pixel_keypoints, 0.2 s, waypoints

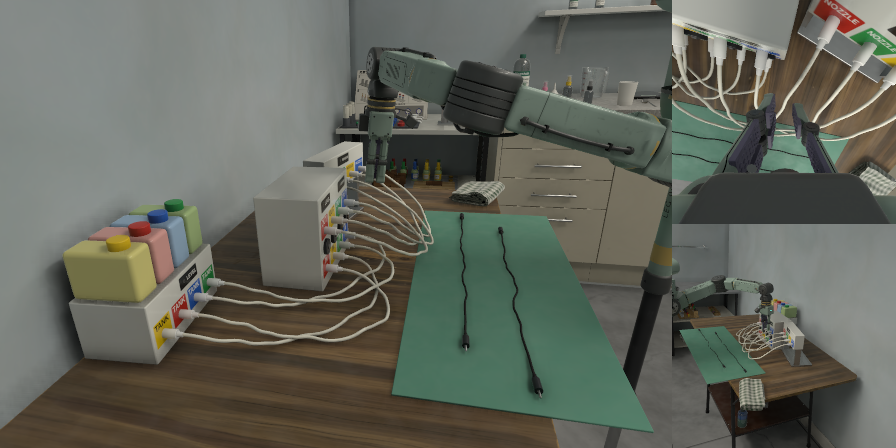R 92 -121 1080, -6 92 38, 0 -38 92, 22. Base. Camera 1229, -4 -93 -37

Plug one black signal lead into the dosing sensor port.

R550353466548434465544427466 B500500500
